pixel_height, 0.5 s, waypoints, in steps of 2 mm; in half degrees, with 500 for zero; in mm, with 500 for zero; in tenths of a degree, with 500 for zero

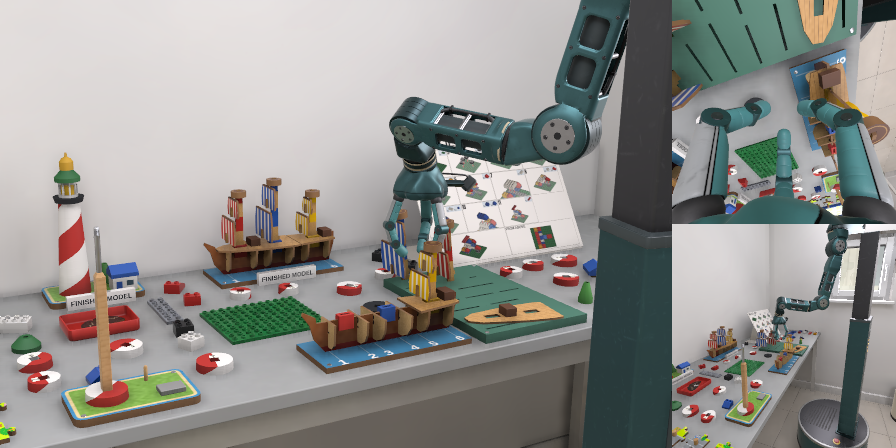R 150 447 1547, -2 99 -10, -34 -11 -93, 37, tips 0 -27 152, 23 13 153, -23 14 152. Base. Camera 1342, 0 25 97, 100 -1 0

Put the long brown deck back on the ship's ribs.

R497287414511538497501t500500500i500501500m500500500 B500500500
